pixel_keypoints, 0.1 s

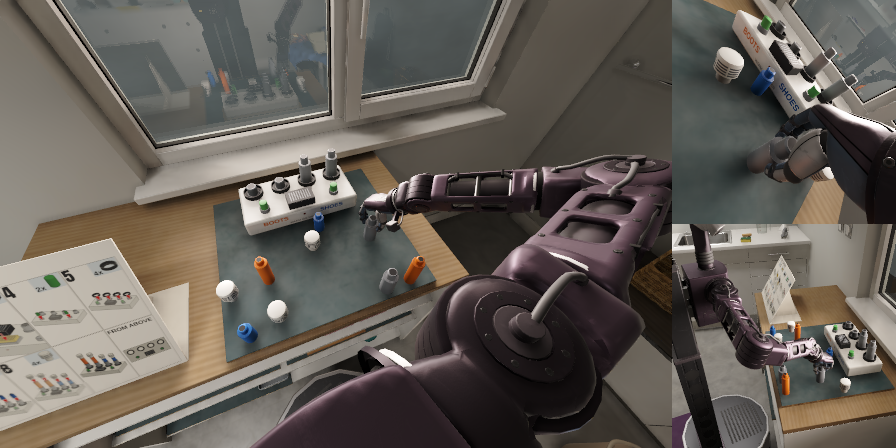R 98 -2 655, 0 61 79, -70 -57 43, 32, tips 13 15 105, 20 59 106, 5 59 105, -8 34 55, -18 33 50. Base. Head -37 51. Camera 591, 0 -61 -79

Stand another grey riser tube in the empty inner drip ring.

R541451500540503505529492495t500506499i499497499m500498499r500500500l500500500
